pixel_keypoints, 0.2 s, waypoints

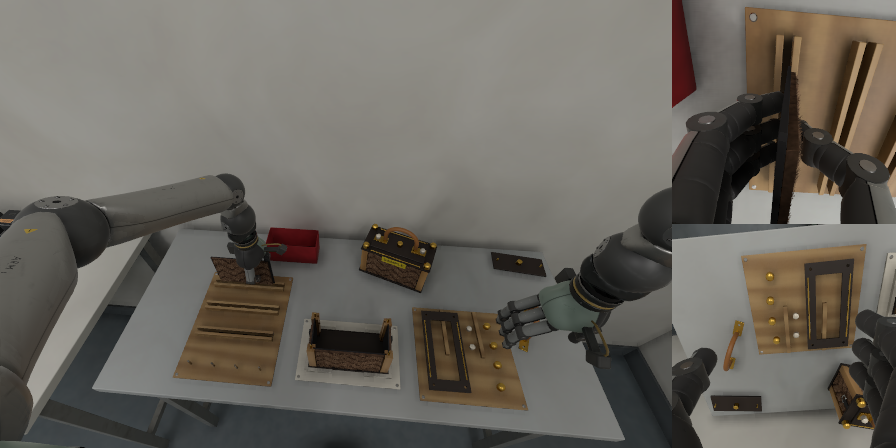R 376 201 566, 0 66 75, -100 -7 6, 108, tips 0 -64 145, 23 62 147, 0 62 147, -23 62 147. L -222 142 877, 0 66 75, -8 75 -66, 1, tips 0 12 144, 23 -7 147, 0 -7 147, -23 -8 146. Base. Camera 827, 0 -66 -75

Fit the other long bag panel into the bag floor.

R741616501740667499665657500t500500501i500500500m500500500r500500500 L408513441417557450419552444t500475485i500517492m500517492r500514493 B500500500
